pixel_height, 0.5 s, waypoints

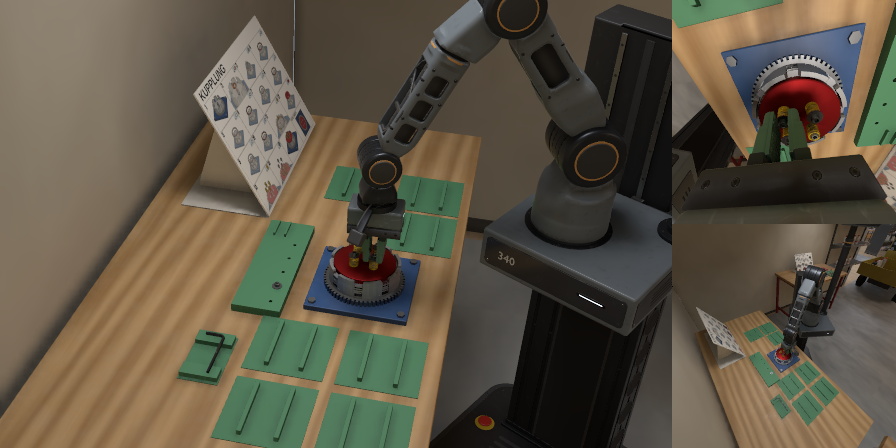R 105 992 1370, 1 100 0, -98 1 20, 13. Base. Camera 1088, 2 56 83, 100 -4 0

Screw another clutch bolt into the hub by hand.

R374250096499376500500 B500500500
